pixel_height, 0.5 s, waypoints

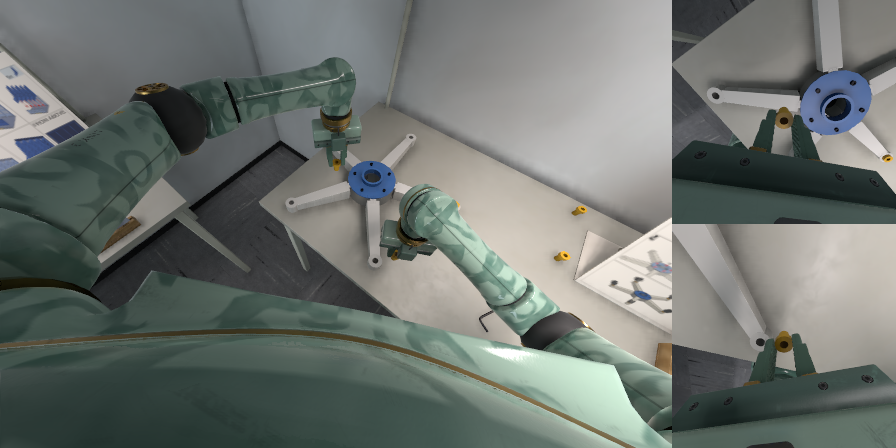R 154 535 196, 0 100 0, 98 0 -20, 23. L 2 466 439, 1 100 0, 99 -1 15, 23. Base. Camera 617, 0 89 46, 100 0 0

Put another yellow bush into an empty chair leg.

R387246081500500500477 L336160151500500500477 B500500500
